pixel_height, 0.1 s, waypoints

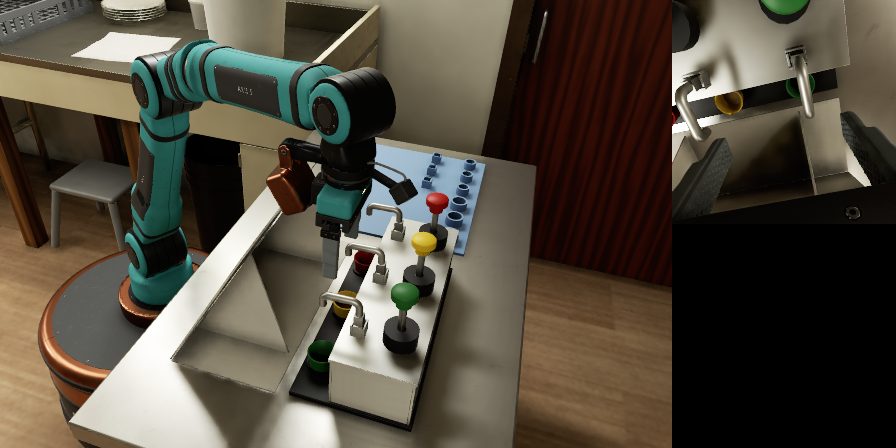R 24 505 641, -2 100 1, -32 0 -95, 90. Base. Camera 748, 2 58 81, 100 -3 0

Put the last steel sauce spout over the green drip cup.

done
